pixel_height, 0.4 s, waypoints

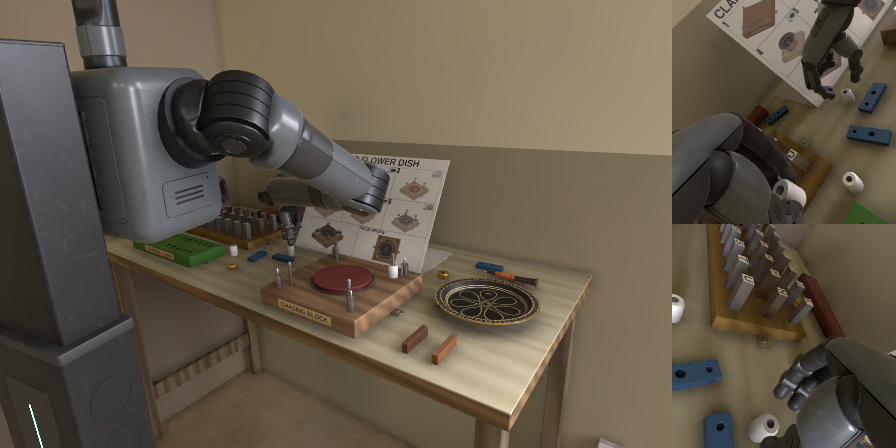R -155 416 1232, 0 100 0, -21 0 98, 36, tips 17 21 123, 26 73 125, 6 73 125, -13 40 67. L -377 326 1280, 0 100 0, -89 0 -46, 15, tips 17 -31 123, 25 -63 124, 6 -63 124, -13 -42 57. Base. Camera 469, -1 29 96, 100 4 0

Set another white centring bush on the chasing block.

R289246026500500500499t500500500i500499500m500498500r500500500 L214206143500500500485t501489497i500505498m500506498r500500500 B500500500
